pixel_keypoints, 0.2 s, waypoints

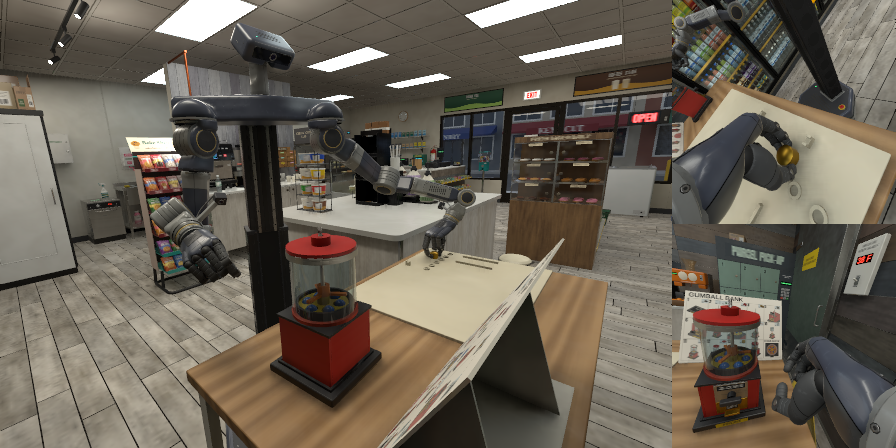R -187 106 599, 67 74 4, 27 -19 -94, 8, tips 17 31 106, 18 64 108, 7 43 74, -10 40 66, -21 39 59. L 380 115 1191, 4 98 22, 95 -10 29, 24, tips 15 -27 124, 24 -66 125, 6 -66 125, -10 -40 61, -21 -40 55. Base. Camera 1314, -4 -97 -22

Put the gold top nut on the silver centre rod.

R361512500404580505403579495t501500500i500501500m500500500r500500500l500500500 L598495499599540498594541501t501488497i499506499m500504499r500499497l500499498 B500500500
